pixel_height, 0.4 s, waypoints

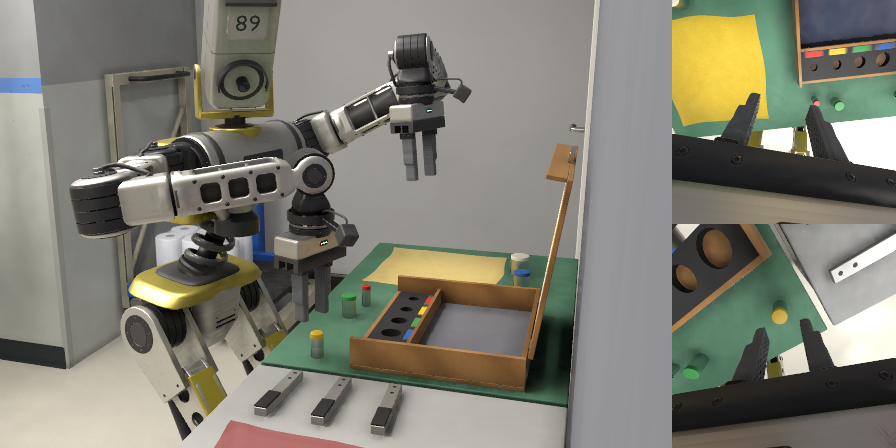R -38 408 1081, 0 100 1, -62 0 -78, 36. L 151 250 1351, 8 99 -7, -60 -1 -80, 52. Base. Camera 485, 0 25 97, 100 0 0

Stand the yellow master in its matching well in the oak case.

R316332038500500500500 L455194182490507489500 B500500500
